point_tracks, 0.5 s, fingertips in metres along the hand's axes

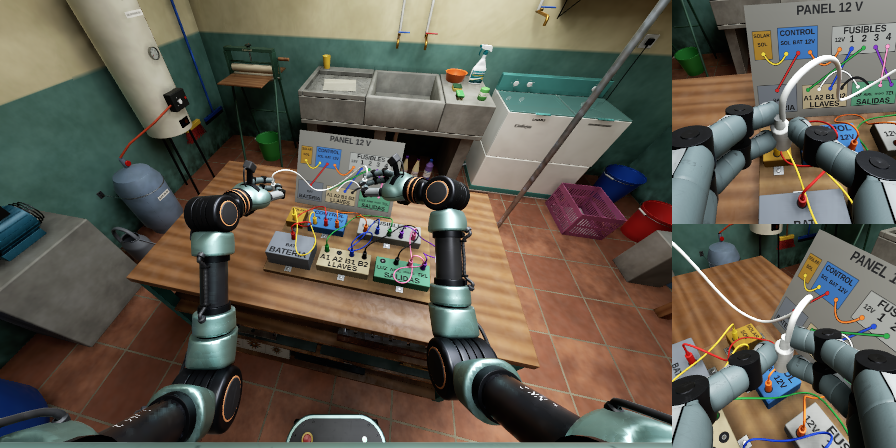R 85 -117 677, -59 -25 77, 73 -58 37, 5, tips 0 -13 145, 12 9 146, -12 9 146. L -169 -103 663, 24 -36 90, 95 29 -14, 4, tips 0 10 145, 12 -10 146, -12 -12 147. Base. Head 0 48. Camera 746, 0 -67 -74
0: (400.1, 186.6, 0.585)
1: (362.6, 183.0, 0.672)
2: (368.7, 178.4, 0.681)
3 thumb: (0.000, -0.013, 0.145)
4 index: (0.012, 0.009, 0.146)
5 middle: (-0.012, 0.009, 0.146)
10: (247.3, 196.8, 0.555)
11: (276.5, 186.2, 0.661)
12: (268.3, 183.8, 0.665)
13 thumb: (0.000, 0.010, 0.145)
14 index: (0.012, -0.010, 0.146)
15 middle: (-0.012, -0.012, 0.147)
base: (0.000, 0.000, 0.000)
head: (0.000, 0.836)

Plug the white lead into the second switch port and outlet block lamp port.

0: (400.1, 186.5, 0.585)
1: (363.2, 182.5, 0.673)
2: (368.1, 178.8, 0.681)
3 thumb: (0.000, 0.005, 0.136)
4 index: (0.012, -0.004, 0.140)
5 middle: (-0.012, -0.005, 0.140)
10: (247.3, 196.7, 0.555)
11: (275.8, 186.0, 0.662)
12: (269.1, 184.0, 0.665)
13 thumb: (0.000, -0.007, 0.136)
14 index: (0.012, 0.004, 0.140)
15 middle: (-0.012, 0.003, 0.140)
base: (-0.014, -0.116, 0.034)
